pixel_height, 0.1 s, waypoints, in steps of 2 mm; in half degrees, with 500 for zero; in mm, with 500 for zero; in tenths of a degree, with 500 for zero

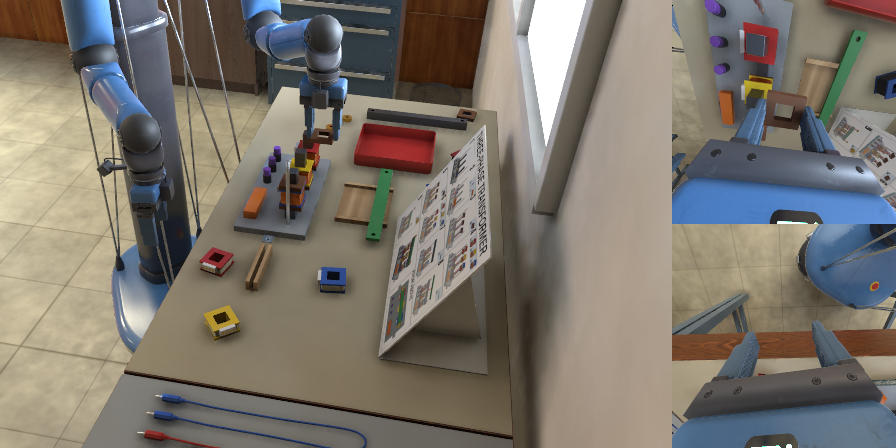R -344 844 1075, 0 100 0, 2 0 100, 75. L 0 715 1272, 2 100 -1, 98 -3 -19, 49. Base. Camera 1672, 2 61 79, 100 -4 0

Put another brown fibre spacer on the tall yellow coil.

R155226414 L301139469500499502490 B500501500
